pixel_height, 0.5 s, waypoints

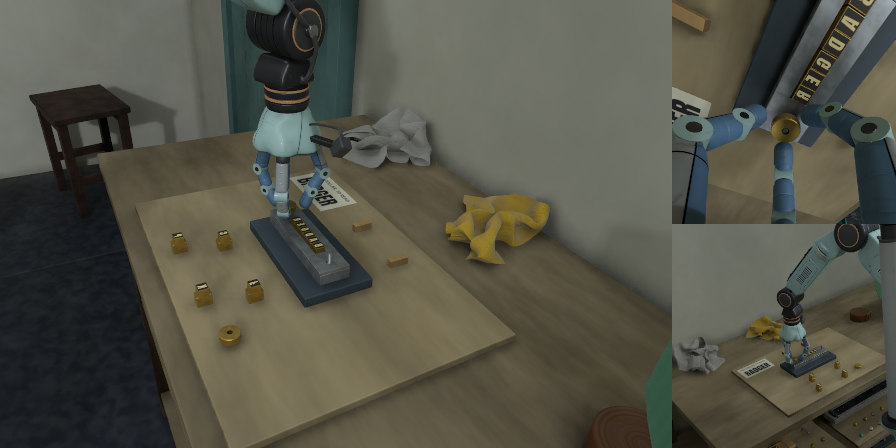R -52 383 660, 1 100 1, -91 1 -42, 33, tips 0 -25 147, 21 12 147, -21 12 146. Base. Camera 449, 3 53 84, 100 -5 0

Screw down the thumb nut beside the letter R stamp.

R288201067500500500476t500512497i486492495m513493496 B500500500
